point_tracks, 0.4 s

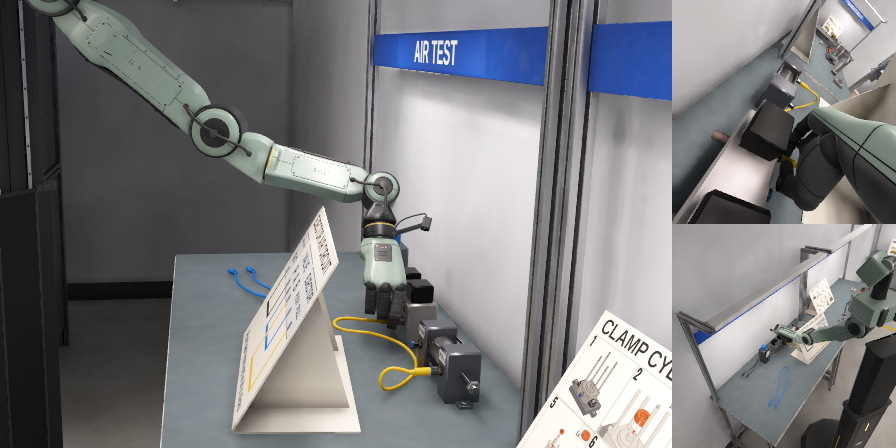R 99 194 1595, -5 95 30, 3 30 -95, 0, tips 19 46 127, 25 69 131, 8 55 75, -14 52 67. Base. Camera 565, 3 -98 -21
0: (390.9, 265.3, 1.560)
1: (385.9, 321.3, 1.605)
2: (386.9, 325.6, 1.586)
3: (0.019, 0.046, 0.127)
4: (0.025, 0.069, 0.131)
5: (0.008, 0.055, 0.075)
6: (-0.014, 0.052, 0.067)
base: (0.000, 0.000, 0.000)

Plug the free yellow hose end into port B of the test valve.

0: (389.9, 265.2, 1.560)
1: (384.8, 321.3, 1.605)
2: (385.8, 325.5, 1.586)
3: (0.026, 0.065, 0.116)
4: (0.029, 0.047, 0.116)
5: (0.008, 0.054, 0.074)
